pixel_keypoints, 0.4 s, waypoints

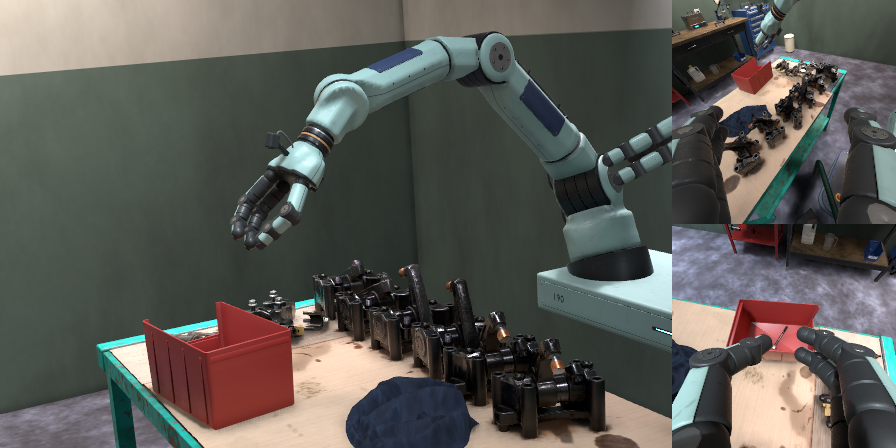R -133 18 1598, -51 82 -26, -58 -11 81, 30, tips 0 -27 176, 15 26 178, -15 26 178. L 439 -96 1440, -78 45 44, 41 -16 90, 152, tips 0 92 177, 15 -91 178, -15 -91 178. Camera 578, -8 -98 -20

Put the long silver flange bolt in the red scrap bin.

R467404505438493504421488506t500499500i500501500m500501500 L861342500798394500782411500
